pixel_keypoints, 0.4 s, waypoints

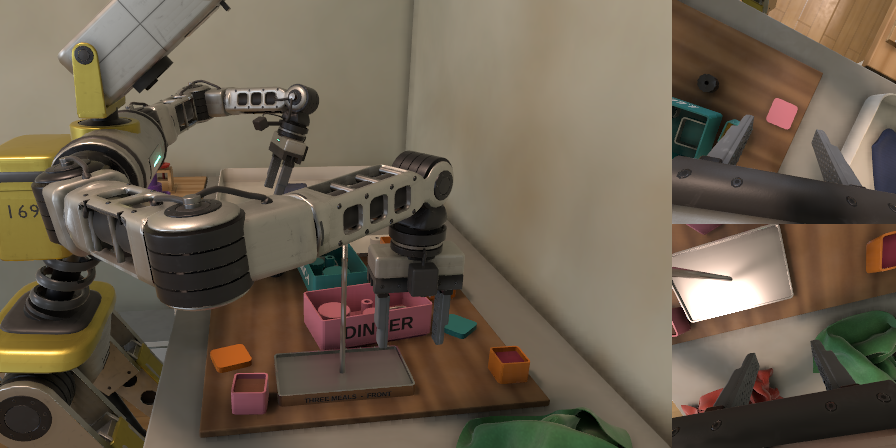R 96 144 750, -2 94 34, 99 -3 15, 63. L -142 -85 1333, -32 93 20, -36 -31 88, 71. Base. Camera 1310, 2 -94 -34

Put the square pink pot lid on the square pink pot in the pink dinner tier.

R578536500 L449434517430493522433512520 B500500500
